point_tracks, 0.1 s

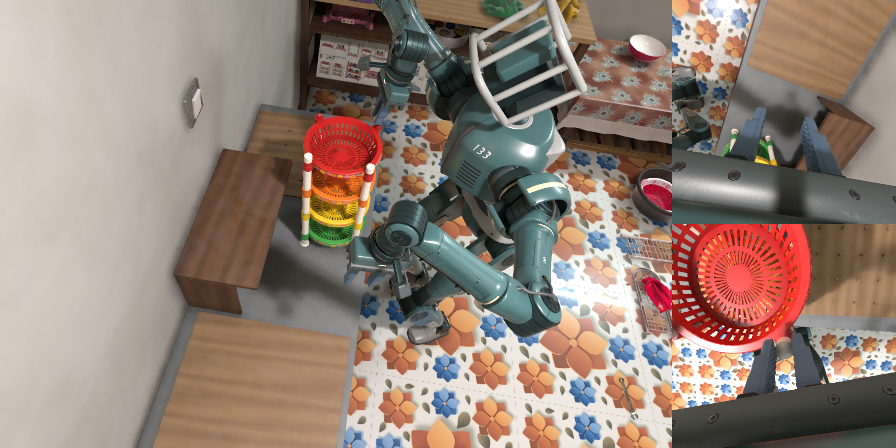R 107 -275 1140, -28 54 79, -13 -84 53, 19. L 48 111 897, -32 53 78, -95 -15 -28, 40. Base. Camera 1219, 8 -55 -83
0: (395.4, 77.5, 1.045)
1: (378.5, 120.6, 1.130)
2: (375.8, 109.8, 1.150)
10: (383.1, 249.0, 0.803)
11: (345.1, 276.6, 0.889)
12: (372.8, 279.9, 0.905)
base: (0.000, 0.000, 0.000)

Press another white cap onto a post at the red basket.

0: (394.3, 82.0, 1.056)
1: (377.0, 121.8, 1.145)
2: (375.6, 116.2, 1.156)
10: (383.1, 249.1, 0.803)
11: (345.1, 276.6, 0.889)
12: (372.9, 280.0, 0.905)
